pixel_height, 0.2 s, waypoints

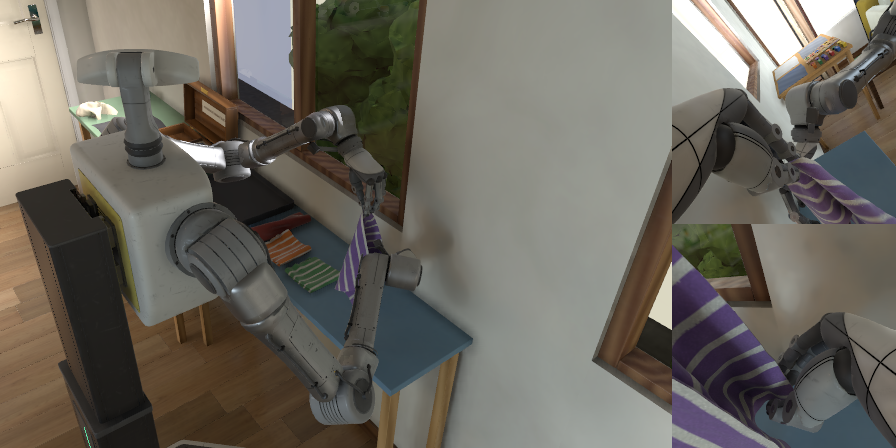R 155 1001 1281, -48 71 52, 74 0 67, 23, tips 15 31 134, 26 71 135, 7 70 136, -11 43 71. L 102 805 1266, 14 98 -16, -63 21 75, 0, tips 17 -41 135, 26 -53 136, 6 -51 135, -11 -46 60. Base. Camera 1137, 1 56 83, 100 -3 0

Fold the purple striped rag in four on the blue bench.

R383267136500500500492t501504500i500495500m500494500r500501500 L367208332t502486495i497508497m500505497r500501500 B500500500
